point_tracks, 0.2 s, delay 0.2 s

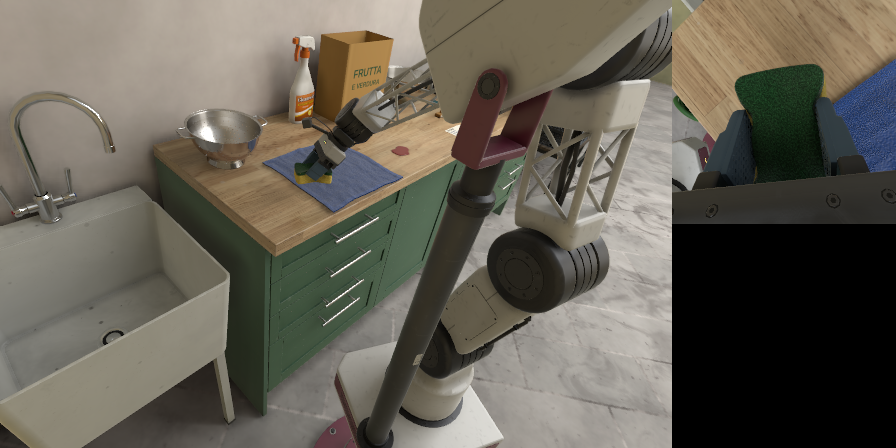R -71 -158 1102, -68 66 32, -23 -61 76, 48. Camera 1639, 12 -79 -60
0: (339.1, 138.1, 1.064)
1: (312.8, 174.3, 1.076)
2: (308.5, 162.5, 1.128)

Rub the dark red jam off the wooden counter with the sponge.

0: (361.1, 131.6, 1.118)
1: (332.6, 163.1, 1.144)
2: (332.7, 152.8, 1.197)
